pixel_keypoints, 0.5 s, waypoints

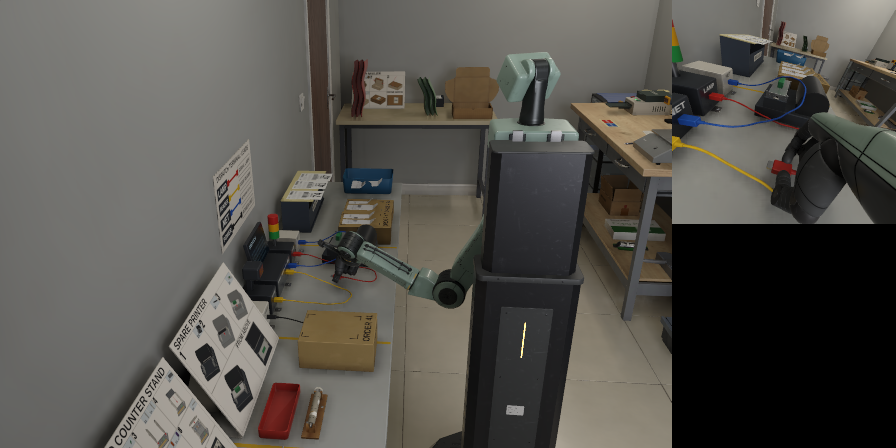R 9 195 2119, -31 80 51, 39 -38 84, 3, tips 22 39 129, 24 71 131, 8 52 77, -13 50 69. Base. Camera 1059, -3 -91 -40

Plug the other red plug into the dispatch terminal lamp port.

R489527482478568484480566480t503521489i504479487m500502499r500501498
